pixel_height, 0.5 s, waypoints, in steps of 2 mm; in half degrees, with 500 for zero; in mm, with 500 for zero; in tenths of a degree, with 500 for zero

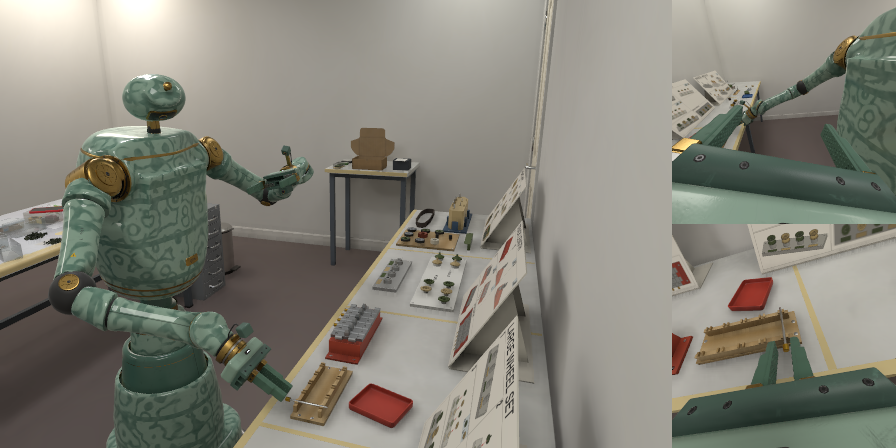R -116 625 890, 80 53 -28, -33 0 -94, 19. L -210 312 1443, -42 7 -91, -87 25 42, 110. Base. Camera 1469, 0 28 96, 100 1 0

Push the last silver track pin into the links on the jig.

R283398412500500501500 L266186579
